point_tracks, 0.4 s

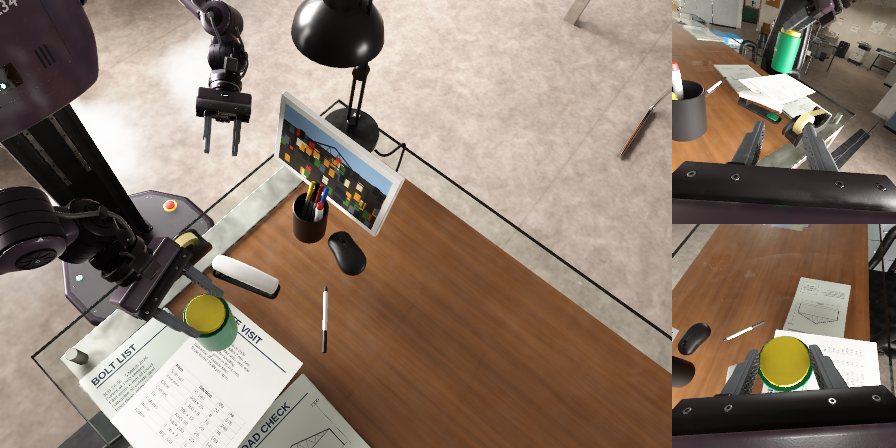R -204 133 684, 59 60 55, -40 80 -44, 59. L -238 -157 922, -1 98 -22, -96 -7 -26, 45. Camera 918, 9 -45 -89
0: (136.9, 267.3, 0.618)
1: (215.2, 287.6, 0.701)
2: (187.8, 333.1, 0.666)
10: (223.7, 94.0, 0.948)
11: (203.8, 145.3, 0.913)
12: (236.1, 148.8, 0.930)

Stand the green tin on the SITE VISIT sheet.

0: (130.0, 319.7, 0.616)
1: (204.7, 347.9, 0.689)
2: (172.7, 386.5, 0.661)
10: (223.8, 94.1, 0.948)
11: (203.9, 145.3, 0.913)
12: (236.1, 148.8, 0.931)
